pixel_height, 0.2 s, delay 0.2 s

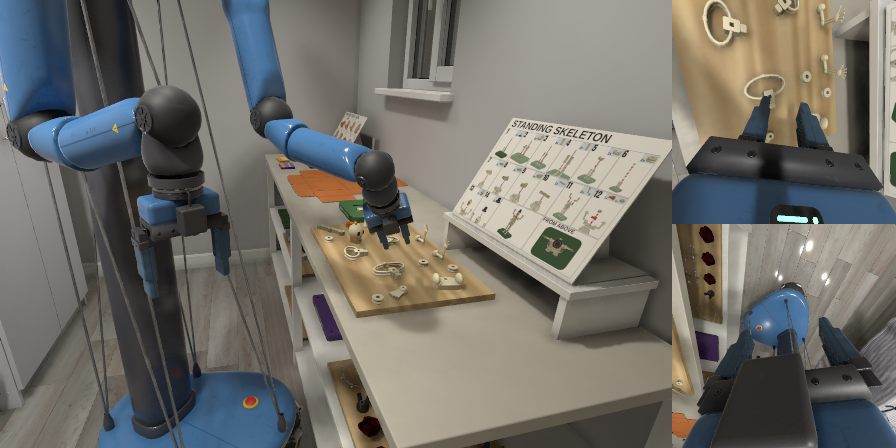R -209 273 502, -1 100 0, -74 0 -67, 94. L 144 344 822, 31 82 48, 95 -32 -5, 39. Base. Camera 466, 1 35 94, 100 -2 0

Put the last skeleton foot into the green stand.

R188274193 L395243126517535509500 B500500500
